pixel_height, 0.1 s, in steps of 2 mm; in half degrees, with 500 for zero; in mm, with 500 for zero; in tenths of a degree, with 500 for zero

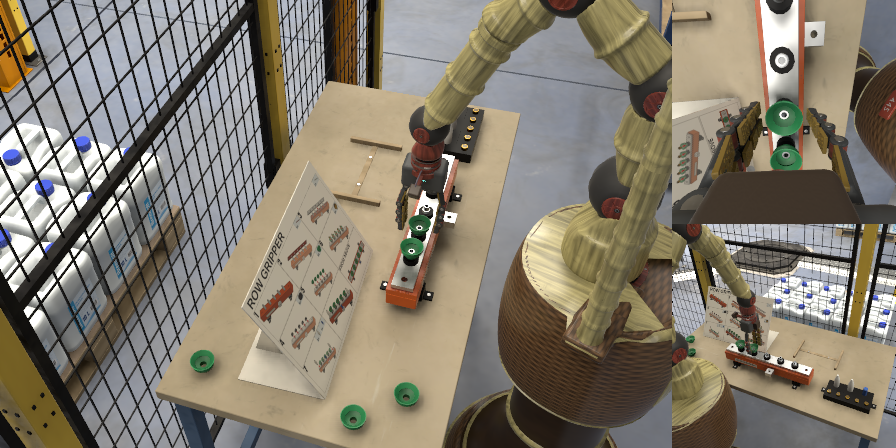R 164 1176 1132, -1 100 0, 95 1 -31, 66. Base. Camera 2136, -2 72 69, 100 2 0

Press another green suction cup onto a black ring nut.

R419221480500500500500
